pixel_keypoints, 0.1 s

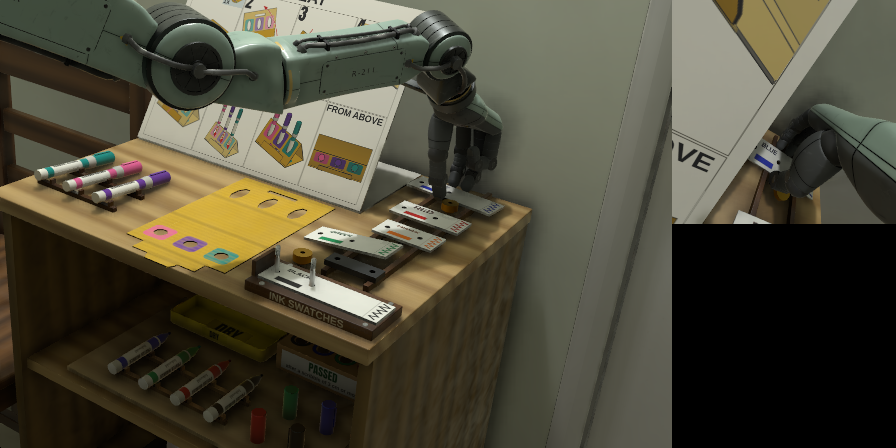R 171 -60 1350, -8 90 42, 63 -28 73, 37, tips 20 28 149, 31 84 150, 8 84 150, -14 49 80. Camera 537, 9 -90 -43

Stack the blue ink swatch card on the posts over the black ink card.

R625323500605444502622432498t500505500i500495500m500495500r500500500
